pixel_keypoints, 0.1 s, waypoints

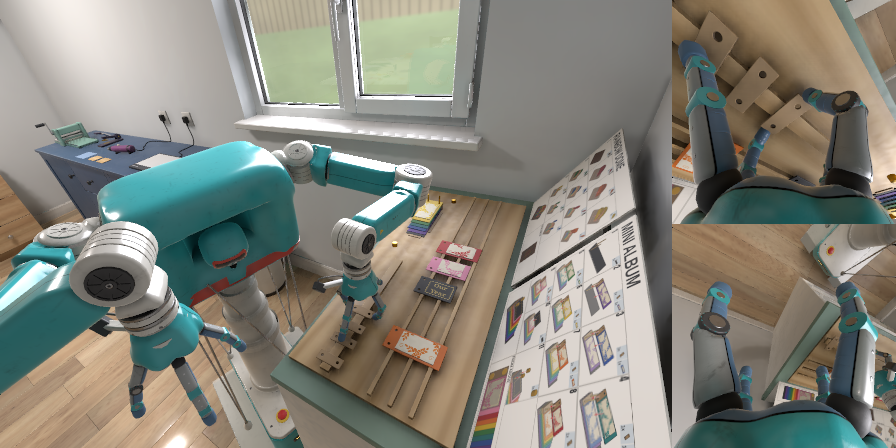R -205 217 452, 12 82 56, 79 -41 45, 126, tips 0 -73 123, 72 0 123, 0 72 123, -72 0 123. L 62 202 741, 13 81 57, -83 -22 51, 55, tips 0 35 123, 90 0 114, 0 -34 123, -91 0 113. Base. Camera 611, -13 -82 -56

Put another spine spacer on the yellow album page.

R320641500303774501404678499 L521568496513617491536632501t500497499i503500498m500503499r501500501 B499500500
